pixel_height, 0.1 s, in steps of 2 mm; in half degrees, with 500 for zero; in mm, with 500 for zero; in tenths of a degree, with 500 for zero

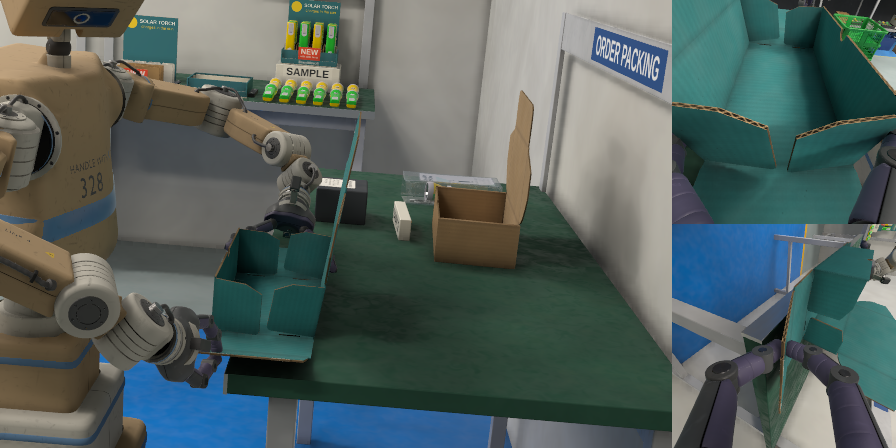R -122 534 1280, 33 43 84, 1 -89 45, 0, tips 0 -6 145, 0 7 146. L -56 527 1705, -8 41 -91, -99 -14 3, 126, tips 0 90 136, 0 -92 135. Base. Camera 1347, 2 26 97, 100 -8 0

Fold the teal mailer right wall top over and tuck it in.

R214335417467499502500t500521488i500469481 L279258410t500497502i500507504 B500500500
